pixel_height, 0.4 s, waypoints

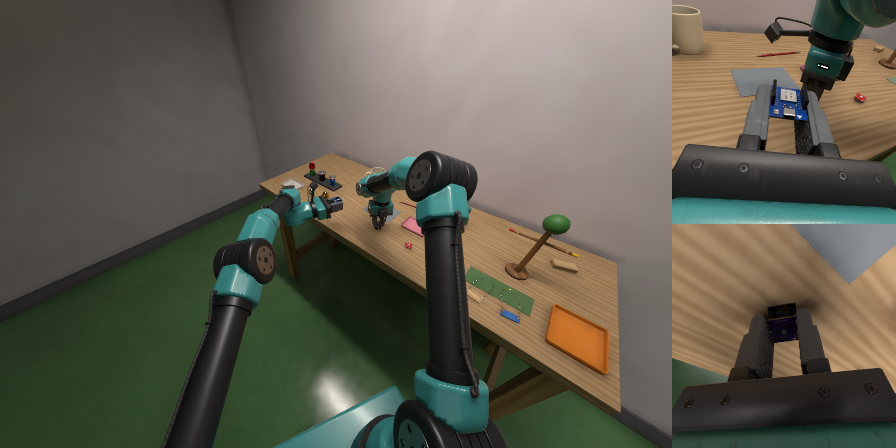R 185 629 754, 0 100 -1, 99 0 11, 25. L 10 538 763, 93 -1 37, 37 0 -93, 25. Camera 660, 0 65 76, 100 0 0

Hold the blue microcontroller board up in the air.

R377222025500500500475 L337203122500500500475
